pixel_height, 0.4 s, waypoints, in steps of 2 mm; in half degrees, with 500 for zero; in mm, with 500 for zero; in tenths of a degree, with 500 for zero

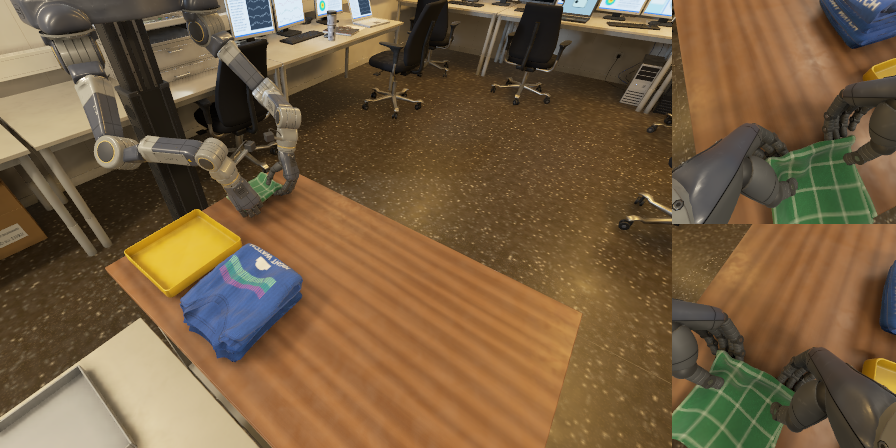R -270 676 843, -14 77 62, 65 54 -53, 28, tips 15 25 124, 21 68 125, 4 68 125, -13 69 121, -28 71 109. L -210 676 918, -64 77 1, -65 -54 53, 28, tips 15 -26 124, 21 -68 125, 4 -68 125, -13 -69 122, -28 -71 109. Base. Camera 1514, 1 68 73, 100 -1 0

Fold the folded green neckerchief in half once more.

R255202420496500495501t500500500i500501500m500500500r500499500l500500500 L277188420496500495500t500500500i500500500m500500500r500500500l500500500 B500500500
